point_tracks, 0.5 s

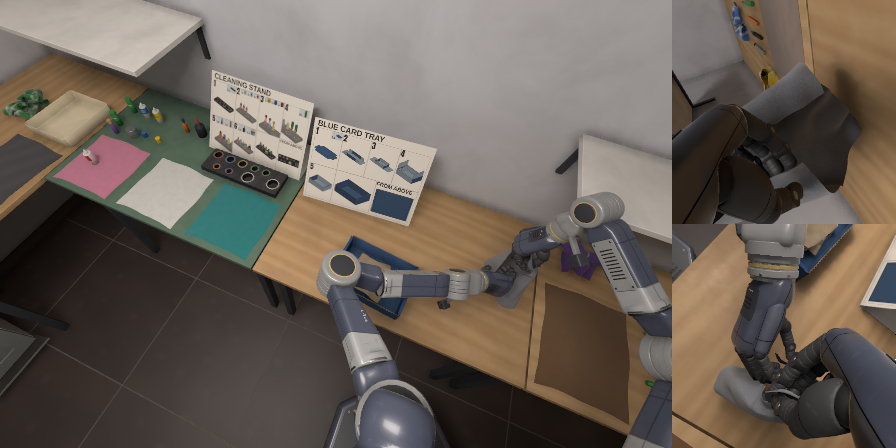R 514 110 824, 42 62 66, -84 -2 55, 0, tips 15 46 122, 22 55 125, 4 54 125, -13 50 122, -27 52 109. L 472 142 940, 42 -40 81, -81 -57 14, 14, tips 16 -33 124, 21 -61 125, 4 -62 125, -13 -61 122, -28 -63 109. Base. Camera 1004, 5 -50 -86
0: (529.5, 237.8, 0.745)
1: (534.5, 265.1, 0.818)
2: (525.5, 264.4, 0.829)
3: (0.015, 0.046, 0.122)
4: (0.022, 0.055, 0.125)
5: (0.004, 0.054, 0.125)
6: (-0.013, 0.050, 0.122)
7: (-0.027, 0.052, 0.109)
10: (491.3, 293.6, 0.842)
11: (487.0, 266.9, 0.942)
12: (497.0, 273.6, 0.937)
13: (0.016, -0.033, 0.124)
14: (0.021, -0.061, 0.125)
15: (0.004, -0.062, 0.125)
16: (-0.013, -0.061, 0.122)
17: (-0.028, -0.063, 0.109)
base: (0.000, 0.000, 0.000)

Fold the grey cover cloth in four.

0: (529.5, 237.8, 0.745)
1: (534.5, 265.1, 0.819)
2: (525.5, 264.4, 0.830)
3: (0.017, 0.058, 0.116)
4: (0.020, 0.045, 0.121)
5: (0.004, 0.050, 0.123)
7: (-0.027, 0.053, 0.109)
10: (489.8, 292.9, 0.843)
11: (487.7, 267.7, 0.942)
12: (493.5, 271.6, 0.939)
13: (0.015, -0.038, 0.124)
14: (0.021, -0.053, 0.125)
15: (0.004, -0.053, 0.125)
16: (-0.013, -0.050, 0.122)
17: (-0.028, -0.052, 0.109)
